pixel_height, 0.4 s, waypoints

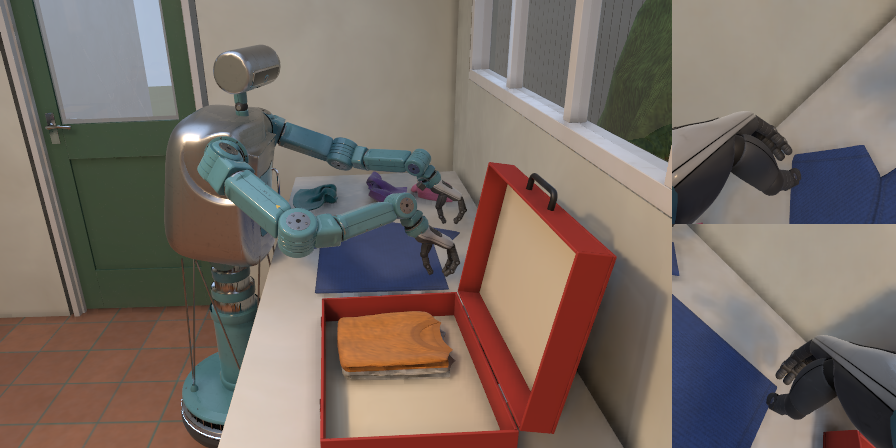R 244 697 1337, 0 100 0, 100 0 -1, 24, tips 16 28 123, 21 65 125, 4 68 125. L 343 696 1689, 0 100 0, -100 0 1, 23, tips 16 -29 123, 21 -66 125, 4 -68 125. Base. Camera 749, -2 38 92, 100 5 0

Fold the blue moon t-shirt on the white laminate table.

R437271047500500500507t500496501i500505501m500502501 L449220047500500500508t499505501i500496501m500498501 B500500500
